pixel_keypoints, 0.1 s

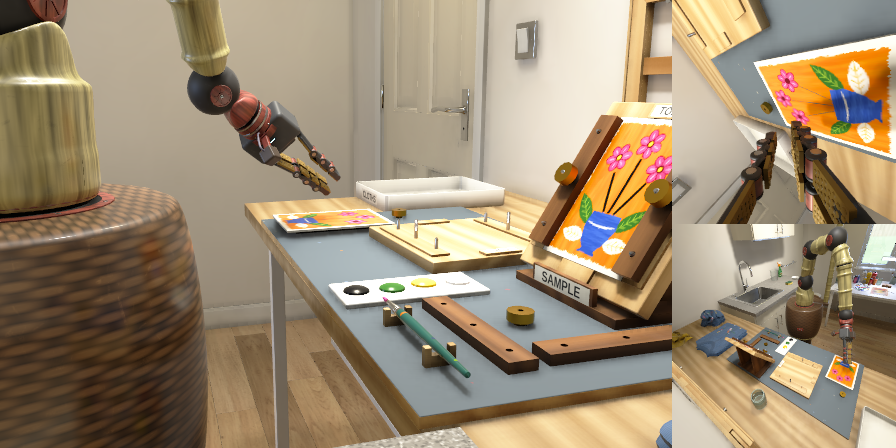R -20 -87 1189, 63 46 63, -74 61 29, 18. Base. Camera 270, -1 -98 -21

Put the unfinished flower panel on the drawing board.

R459373512508427502493435511 B500500500
